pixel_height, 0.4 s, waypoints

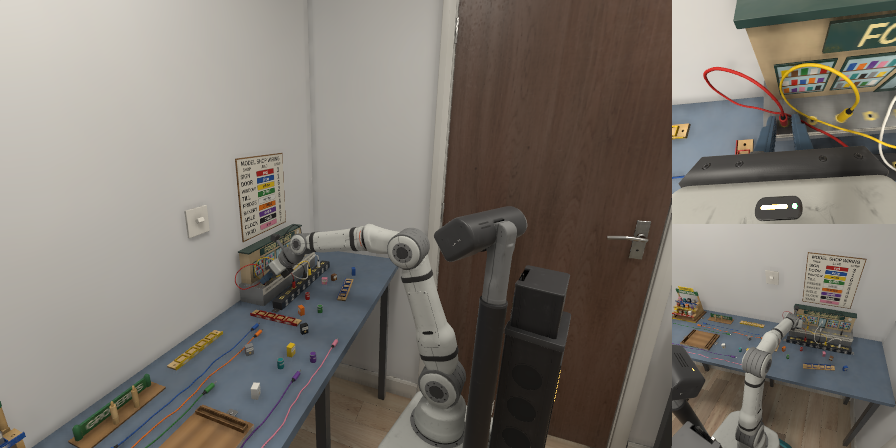R -263 529 1142, -67 70 27, 39 1 92, 22. Base. Camera 622, 0 27 96, 100 1 0

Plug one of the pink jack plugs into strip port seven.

R270273119501500500500 B501500500
